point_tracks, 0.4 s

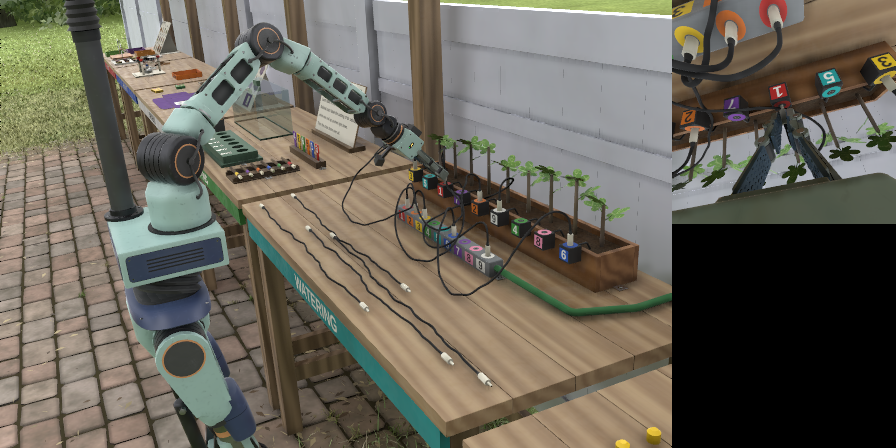R 290 -146 1973, 72 50 49, -38 -31 87, 10. Base. Camera 1595, -9 -93 -36
0: (409.9, 147.4, 1.915)
1: (441.2, 172.4, 1.960)
2: (435.8, 169.7, 1.986)
base: (0.000, 0.000, 0.000)

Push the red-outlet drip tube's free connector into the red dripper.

0: (410.1, 153.3, 1.920)
1: (439.6, 178.9, 1.969)
2: (435.9, 177.2, 1.987)
